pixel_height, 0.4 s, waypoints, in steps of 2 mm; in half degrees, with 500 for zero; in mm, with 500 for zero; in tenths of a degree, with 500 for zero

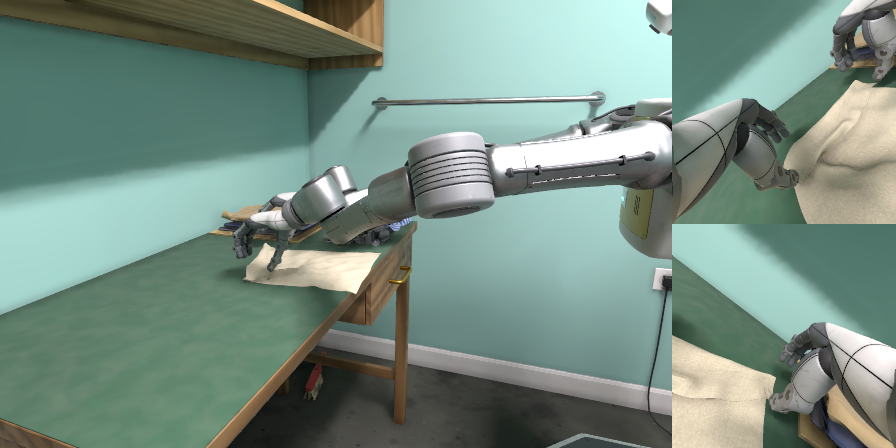R -174 320 1176, -39 91 13, -87 -41 28, 54, tips 13 16 134, 24 86 135, 6 86 135, -11 87 132. L -178 319 956, -31 94 15, 84 34 -41, 54, tips 13 -16 134, 25 -86 135, 7 -85 135, -11 -86 131. Base. Camera 1171, 0 25 97, 100 1 0

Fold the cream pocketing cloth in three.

R286214451500500500499t500500500i500501500m500500501r500500500 L267237451500500499501t500500500m500500500r500500500 B500500500
